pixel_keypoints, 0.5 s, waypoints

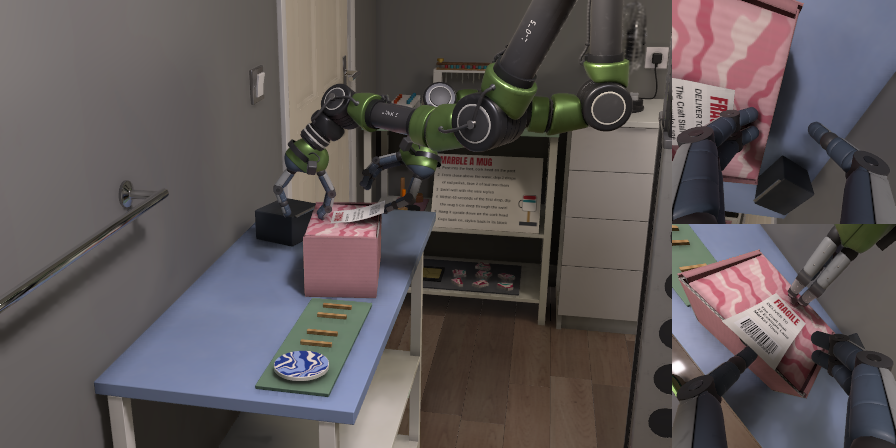R 90 -63 1787, -75 65 10, -54 -69 48, 59, tips 0 -38 146, 12 38 147, -12 38 147. L -67 -29 1766, -6 94 33, -100 -3 -9, 54, tips 0 36 145, 12 -36 147, -12 -35 147. Base. Camera 702, -2 -94 -33

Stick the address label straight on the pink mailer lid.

R596362540565435539544397540t500500501i500500500m500500500 L471399501450480500485482500t500500500i500501500m500500499 B500500500
